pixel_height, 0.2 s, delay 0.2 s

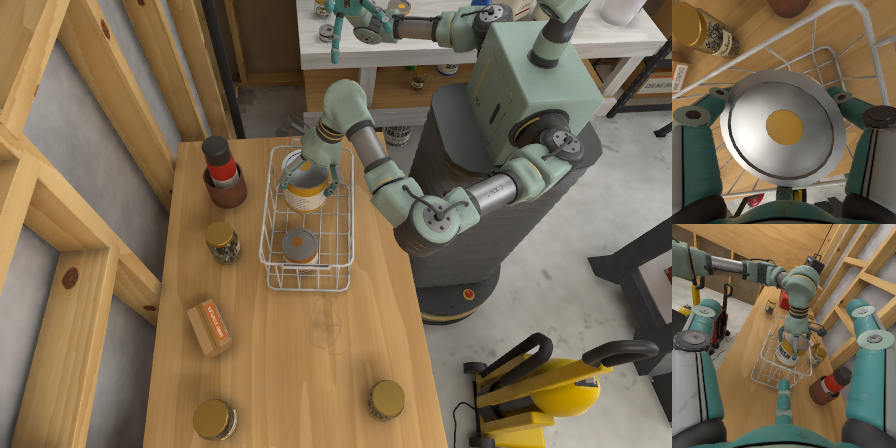R 52 575 816, 8 12 -99, -99 12 -7, 142, tips 0 -82 147, 71 41 147, -71 41 147. L -45 779 565, -35 93 -8, -9 5 99, 102, tips 0 59 146, 50 -29 147, -53 -29 147. Camera 951, 3 87 49, 100 -3 0

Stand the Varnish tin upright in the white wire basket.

R350031377500500500500 L306192109500500500485t500464493i459527488m546528488
